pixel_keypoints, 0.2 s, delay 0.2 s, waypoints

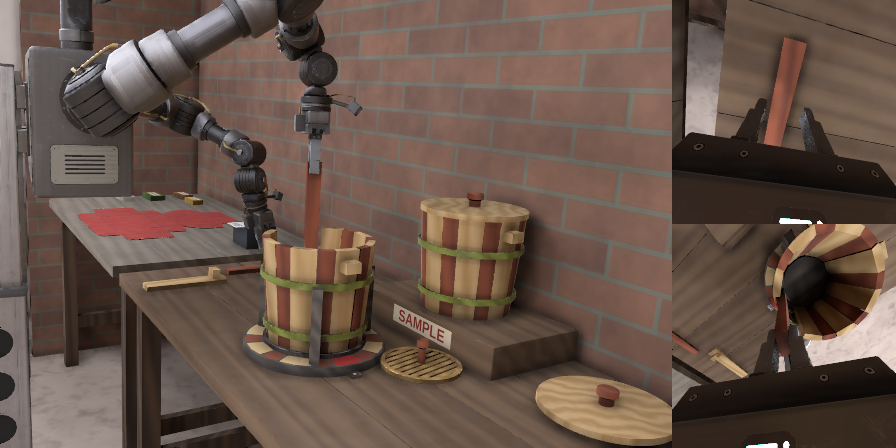R -48 -122 1414, -5 99 12, 16 13 -98, 14. L -209 67 1935, 18 93 33, 53 20 -83, 46. Base. Camera 1311, 6 -98 -20

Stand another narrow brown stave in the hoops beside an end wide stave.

R477387510475469506476470516 L421479501434539500425532501 B500500501
